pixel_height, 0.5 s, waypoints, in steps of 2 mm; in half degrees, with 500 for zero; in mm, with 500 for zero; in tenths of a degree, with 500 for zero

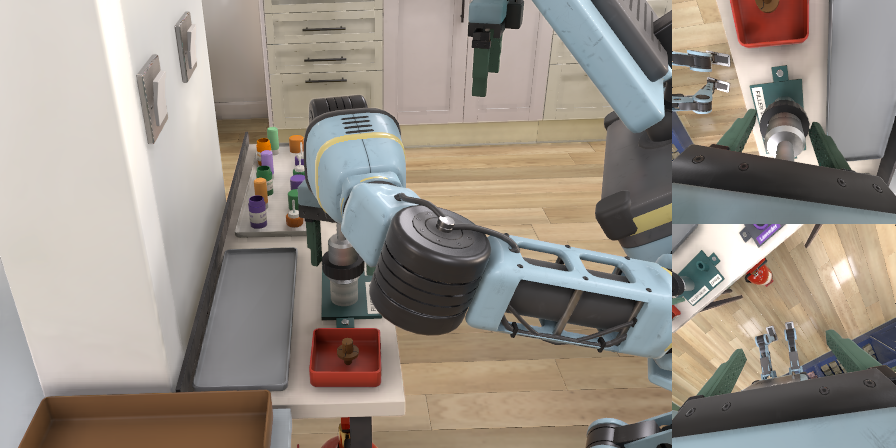R 221 346 1061, 0 100 0, 34 0 94, 110. L -7 544 856, 0 100 -1, -94 0 34, 73. Base. Camera 1477, -2 49 87, 100 3 0

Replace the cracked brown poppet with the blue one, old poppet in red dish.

R485075565 L343260466500373501500 B500500500
